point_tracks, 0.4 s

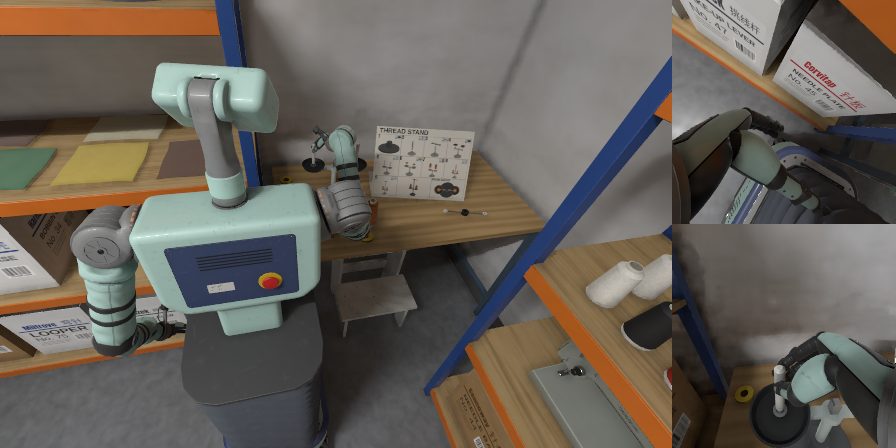R -85 -286 1188, -71 34 62, 28 -67 69, 3, tips 7 33 102, 17 48 105, 1 51 105. L -534 396 1196, 84 16 52, 54 -33 -78, 81, tips 13 10 103, 18 -89 104, 3 -89 105. Base. Camera 1657, 6 -71 -70
0: (335.2, 130.8, 1.114)
1: (311.7, 149.0, 1.180)
2: (313.7, 145.9, 1.196)
3: (0.007, 0.033, 0.102)
4: (0.017, 0.048, 0.105)
5: (0.001, 0.051, 0.105)
10: (159.2, 327.3, 1.134)
11: (197.5, 326.0, 1.157)
12: (192.4, 327.9, 1.235)
13: (0.013, 0.010, 0.103)
14: (0.018, -0.089, 0.104)
15: (0.003, -0.089, 0.105)
base: (0.000, 0.000, 0.000)

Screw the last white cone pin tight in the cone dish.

0: (332.9, 133.8, 1.103)
1: (311.1, 149.2, 1.183)
2: (314.0, 146.9, 1.196)
3: (0.018, 0.058, 0.090)
4: (0.016, 0.031, 0.097)
5: (0.004, 0.033, 0.096)
10: (159.3, 327.3, 1.134)
11: (197.5, 326.0, 1.157)
12: (192.4, 327.8, 1.235)
